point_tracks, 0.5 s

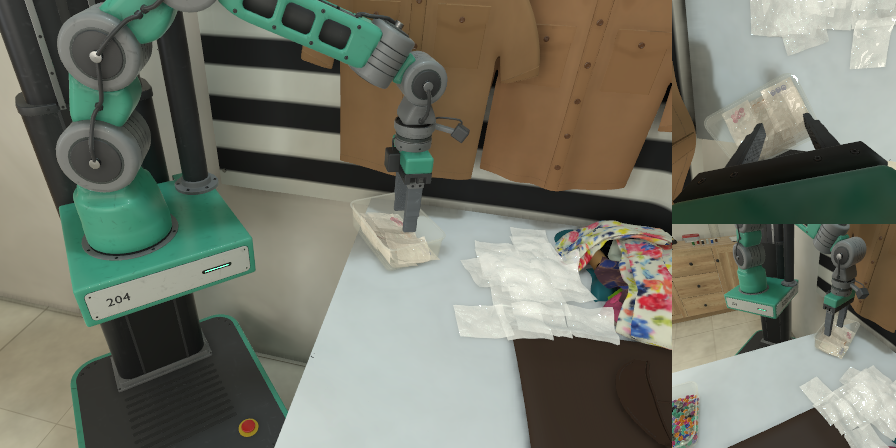R 133 -18 891, -1 83 55, 11 55 -83, 65. Camera 1291, 1 -83 -55
0: (410.1, 156.8, 0.825)
1: (399.0, 202.3, 0.927)
2: (409.3, 225.9, 0.856)

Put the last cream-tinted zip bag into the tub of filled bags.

0: (392.8, 122.4, 0.751)
1: (382.5, 175.9, 0.853)
2: (392.3, 199.4, 0.782)
